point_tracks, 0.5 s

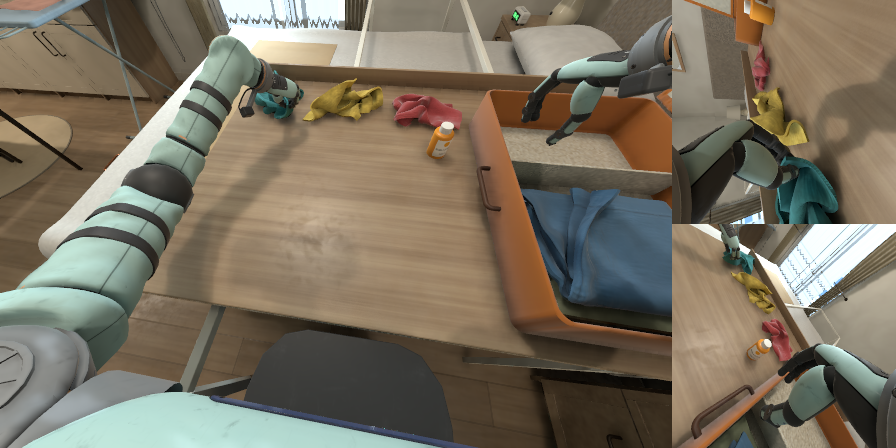R 318 -152 346, 9 50 86, -17 -85 50, 42, tips 13 12 105, 18 67 106, 3 67 105. L -135 -334 626, -16 -5 99, -97 20 -14, 1, tips 13 -32 104, 17 -47 105, 4 -46 104. Base. Head 9 49. Camera 425, -3 -50 -86
0: (619.5, 27.8, 0.242)
1: (554.7, 138.1, 0.330)
2: (529.1, 112.8, 0.362)
3: (0.013, 0.012, 0.105)
4: (0.018, 0.067, 0.106)
5: (0.003, 0.067, 0.105)
10: (283.6, 78.1, 0.508)
11: (282.8, 104.0, 0.625)
12: (290.4, 103.0, 0.628)
13: (0.013, -0.032, 0.104)
14: (0.017, -0.047, 0.105)
15: (0.004, -0.046, 0.104)
base: (0.000, 0.000, 0.000)
head: (0.149, 0.850)

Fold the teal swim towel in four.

0: (599.6, 27.5, 0.243)
1: (533.0, 140.6, 0.328)
2: (503.8, 113.0, 0.362)
3: (0.012, 0.009, 0.105)
4: (0.018, 0.070, 0.106)
5: (0.003, 0.069, 0.105)
10: (259.4, 39.8, 0.405)
11: (265.5, 85.5, 0.523)
12: (273.7, 83.2, 0.526)
13: (0.014, -0.047, 0.098)
14: (0.017, -0.037, 0.101)
15: (0.004, -0.043, 0.103)
